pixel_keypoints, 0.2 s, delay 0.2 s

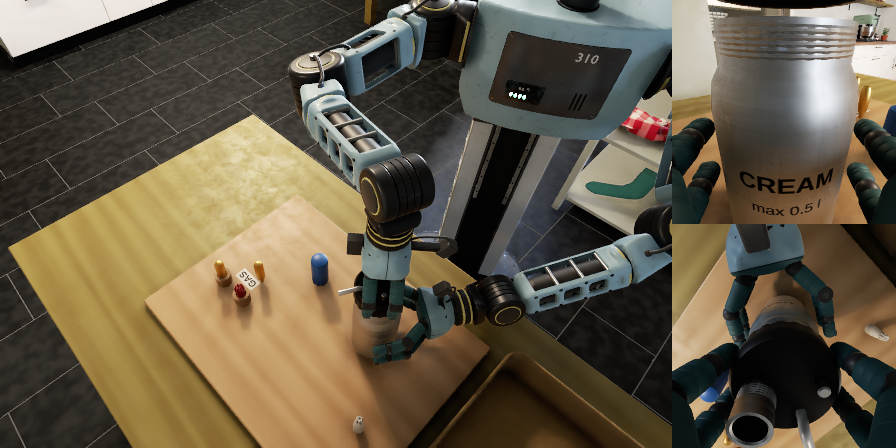R 67 97 690, -1 63 78, -7 78 -62, 62, tips 19 -39 131, 19 40 131, -19 41 131, -19 -39 131. L 66 169 780, -99 17 -1, -14 -78 61, 99, tips 19 58 131, 19 -58 131, -19 -58 131, -19 58 131. Base. Camera 793, 0 -63 -78

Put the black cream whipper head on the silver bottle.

R550523500543565493542622507t499515498i502477497m502475496r502523496 L605627500532606493543686507t500491500i500509500m500508500r500490500 B500500500
